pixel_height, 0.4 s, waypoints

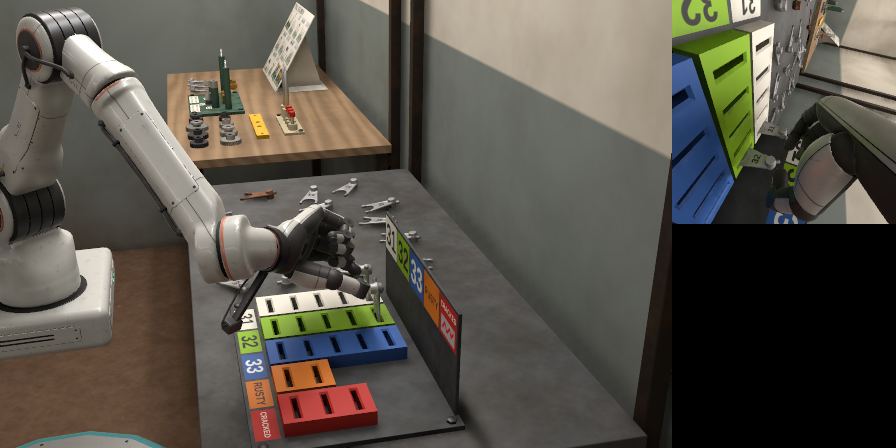R 34 567 1142, 88 44 16, -19 1 98, 18, tips 24 39 154, 24 95 156, 9 62 105, -14 57 93, -30 55 84. Base. Camera 665, -1 38 92, 100 2 0

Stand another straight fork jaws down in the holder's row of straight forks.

R351261116457479480511t498493501i499507501m500500500r500500500l500500500
